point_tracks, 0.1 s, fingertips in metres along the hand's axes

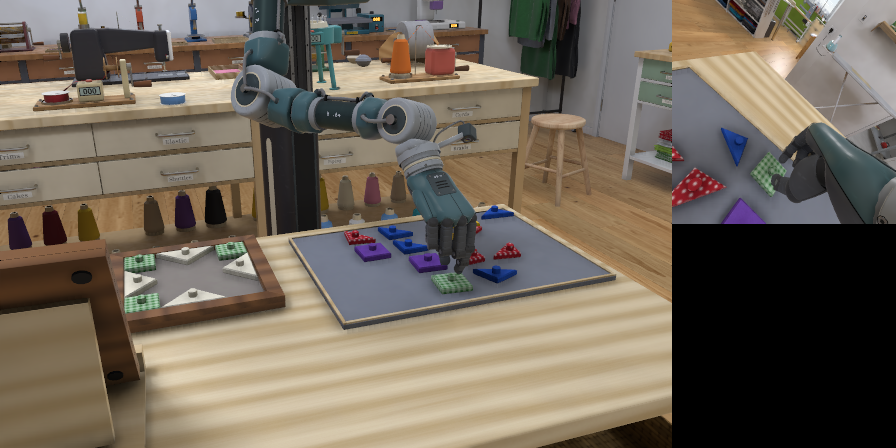R 175 56 963, 4 93 36, 43 31 -85, 8, tips 15 30 125, 16 63 126, 6 43 74, -10 40 66, -21 39 59. Base. Camera 458, -2 -93 -36
0: (453.0, 184.1, 0.920)
1: (445.5, 256.5, 0.975)
2: (456.4, 263.1, 0.951)
3 thumb: (0.015, 0.030, 0.125)
4 index: (0.016, 0.063, 0.126)
5 middle: (0.006, 0.043, 0.074)
6 ring: (-0.010, 0.040, 0.066)
7 little: (-0.021, 0.039, 0.059)
base: (0.000, 0.000, 0.000)

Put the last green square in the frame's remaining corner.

0: (453.3, 185.4, 0.920)
1: (446.2, 257.7, 0.975)
2: (457.1, 264.3, 0.951)
4 index: (0.015, 0.062, 0.126)
6 ring: (-0.010, 0.041, 0.066)
